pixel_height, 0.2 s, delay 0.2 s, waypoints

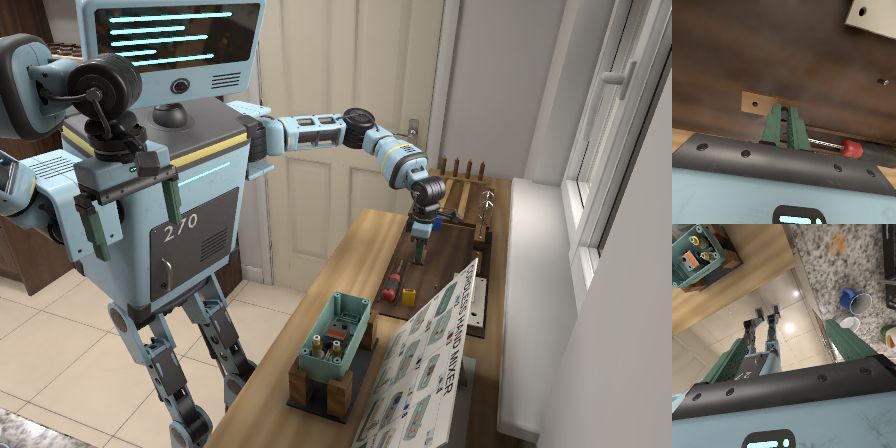R -278 343 561, 0 100 0, -55 0 -83, 110. L 254 728 1088, 0 100 1, -32 1 -95, 10. Base. Camera 760, 1 50 87, 100 -2 0

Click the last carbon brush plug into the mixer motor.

R140232416500500500500 L409251082500500501490 B500500500
